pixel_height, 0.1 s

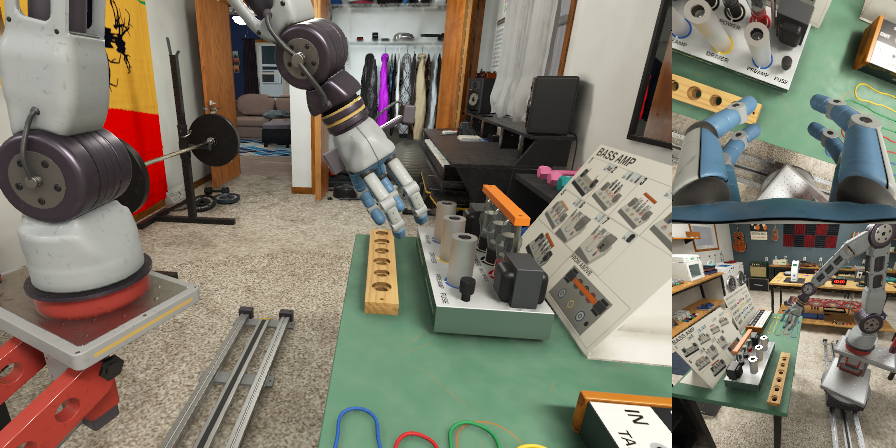R 93 186 556, 49 87 4, 24 -9 -97, 59, tips 19 -37 147, 18 37 147, -18 37 147, -18 -37 147. Camera 391, 0 34 94, 100 -1 0

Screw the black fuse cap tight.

R382202225500500501502t500499500i500500500m500500500r500500500
